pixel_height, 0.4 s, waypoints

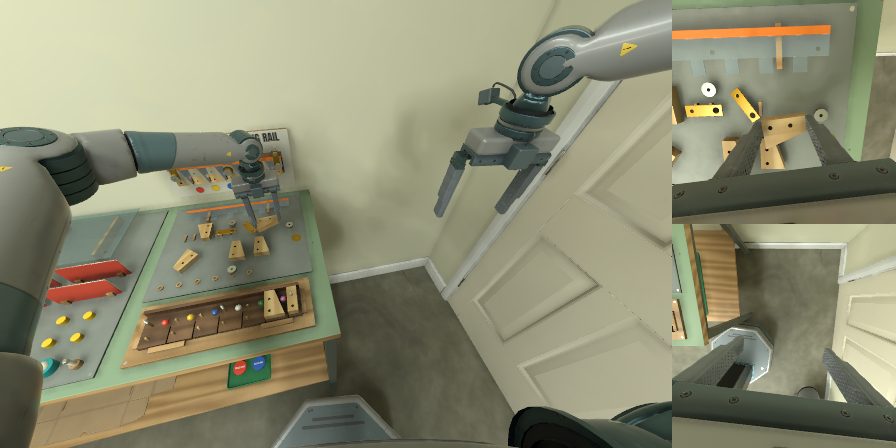R 290 322 360, 0 100 0, 100 0 7, 128. L -238 536 550, -1 100 1, 95 0 32, 69. Base. Camera 599, 0 72 70, 100 0 0

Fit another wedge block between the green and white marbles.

R470207277500500500500 L258237078499443499490 B500500500
